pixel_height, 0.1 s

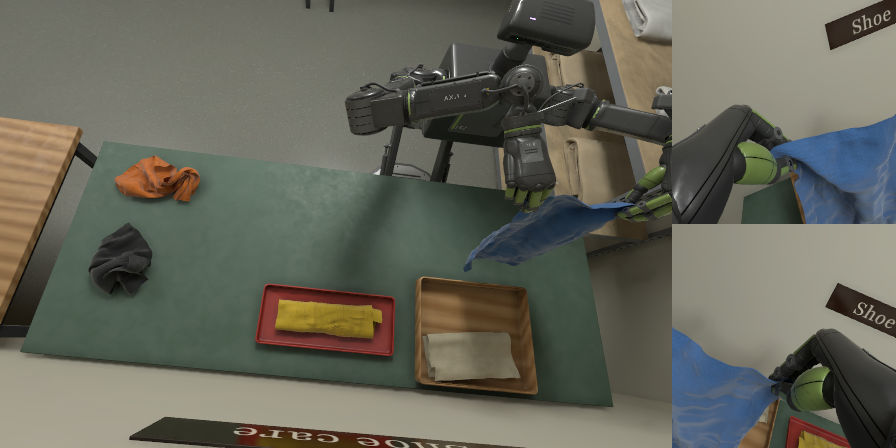R 426 551 245, 29 86 -42, -9 -41 -91, 0, tips 16 42 124, 25 49 125, 6 45 124, -10 43 56, -22 42 51. L 621 546 234, -39 85 -36, 9 43 90, 0, tips 16 -41 125, 25 -51 126, 6 -45 124, -10 -43 56, -22 -42 51. Base. Camera 1005, 8 94 33, 100 -8 0

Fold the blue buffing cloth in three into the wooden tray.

R526205454500500500500t505539476i493480490m498484489r500500500l501500500 L622212460500500500500t505458476i494520490m497517488r500500500l501501501 B500499500
